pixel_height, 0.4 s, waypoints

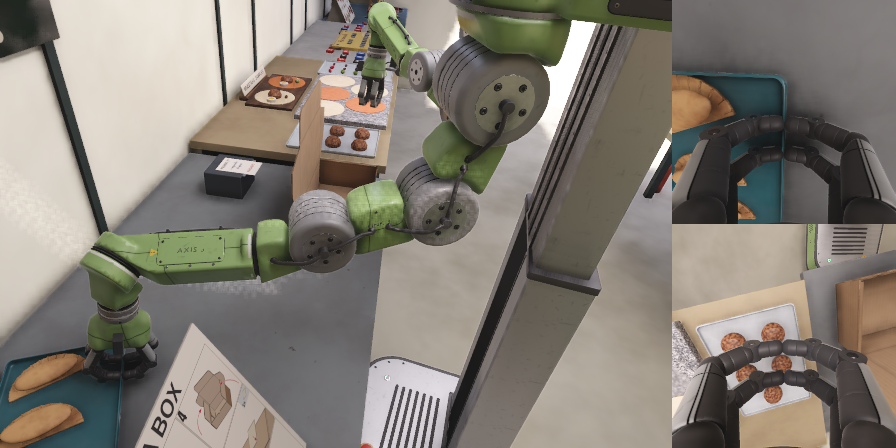R 139 503 1348, -4 99 -13, -34 -14 -93, 0, tips 19 -7 130, 18 6 131, -18 6 130, -18 -7 130. L -336 694 485, -16 99 -4, 94 16 30, 0, tips 18 7 129, 18 -7 130, -18 -7 130, -18 7 131. Base. Camera 697, 4 58 81, 100 -7 0

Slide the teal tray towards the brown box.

R368106194t500502500i500498498m500497499r500503499 L197324003500541498500t500488491i500523482m500523482r500476481 B500500500
